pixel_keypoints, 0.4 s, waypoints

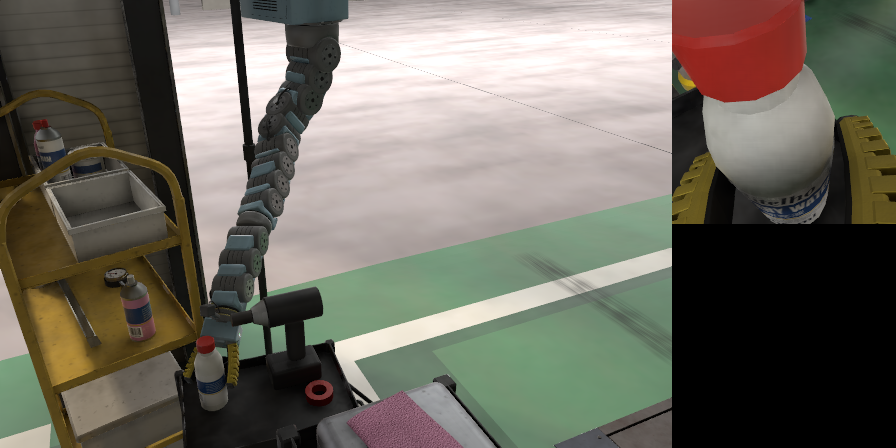R -270 338 1183, -13 85 -51, -99 -11 7, 71. Base. Camera 1590, -2 -90 -44

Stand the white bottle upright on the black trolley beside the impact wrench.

R388650505398733505352724505 B500500500
